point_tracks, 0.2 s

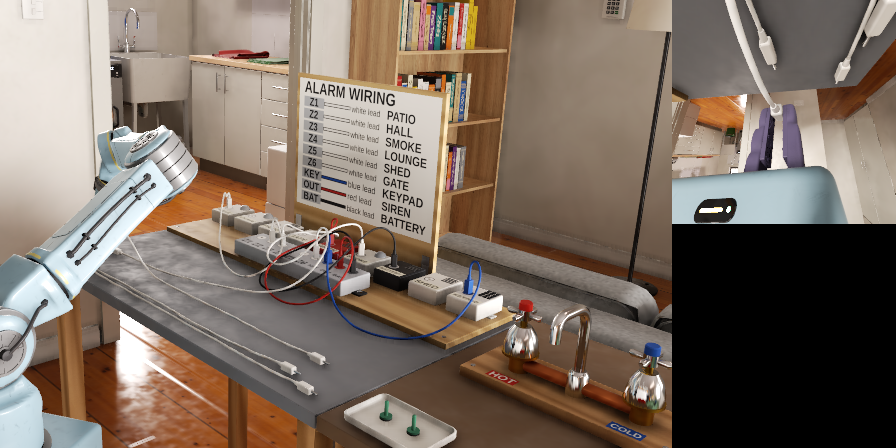R -510 -10 1709, -32 75 58, -67 26 -70, 11. Base. Camera 1344, 4 -96 -28
0: (112.9, 176.0, 1.639)
1: (111.0, 216.6, 1.720)
2: (98.7, 220.2, 1.699)
base: (0.000, 0.000, 0.000)

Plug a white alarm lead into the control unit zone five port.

0: (117.8, 160.4, 1.617)
1: (119.2, 204.4, 1.695)
2: (111.7, 207.5, 1.681)
